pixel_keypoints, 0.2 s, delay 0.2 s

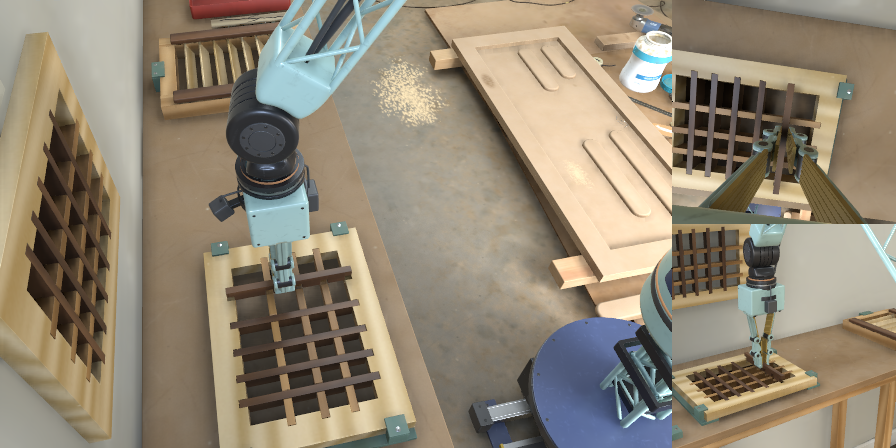R -88 88 913, -1 64 77, -22 -75 62, 11. Camera 825, 1 -64 -77

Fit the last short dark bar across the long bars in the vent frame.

R442518512448592514446576507
